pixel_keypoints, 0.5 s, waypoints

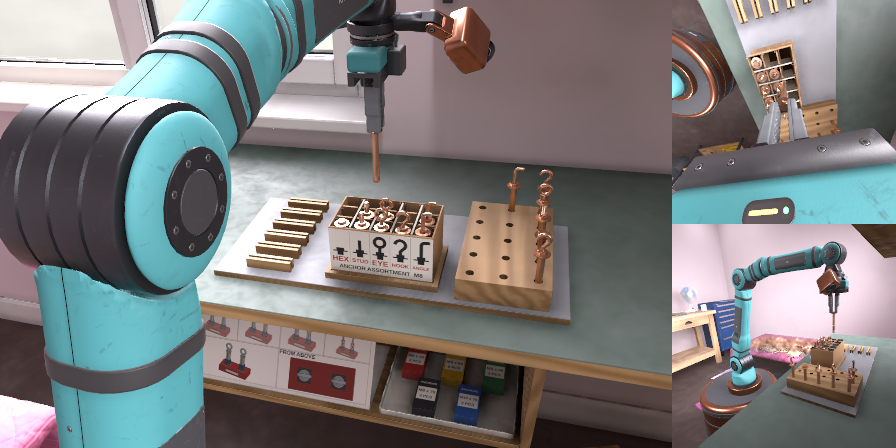R 60 -155 912, 7 85 53, 30 -52 80, 12. Base. Camera 613, -6 -85 -53

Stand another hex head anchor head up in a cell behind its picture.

R503273523506390527510382517 B500500500
